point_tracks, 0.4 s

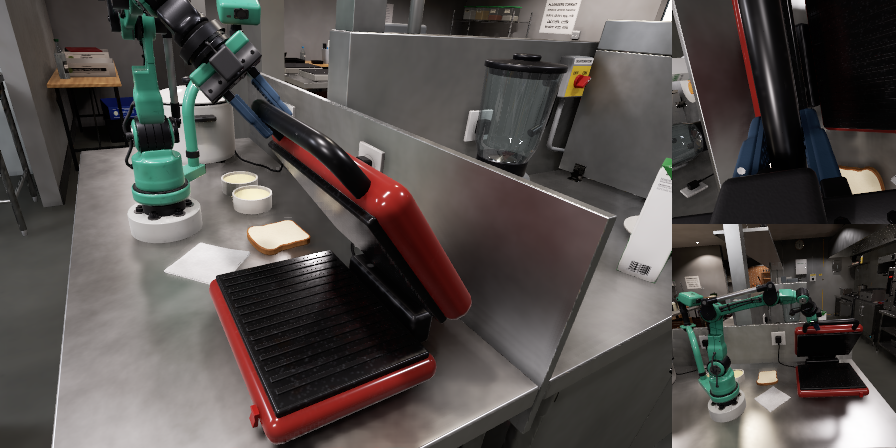R -76 -126 483, 66 69 29, -71 70 -5, 22. Camera 421, 5 -89 -45
0: (196.1, 35.6, 0.447)
1: (284.3, 106.6, 0.484)
2: (259.3, 130.4, 0.482)

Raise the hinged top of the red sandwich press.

0: (274.6, 2.9, 0.482)
1: (352.0, 71.2, 0.505)
2: (329.7, 91.5, 0.502)
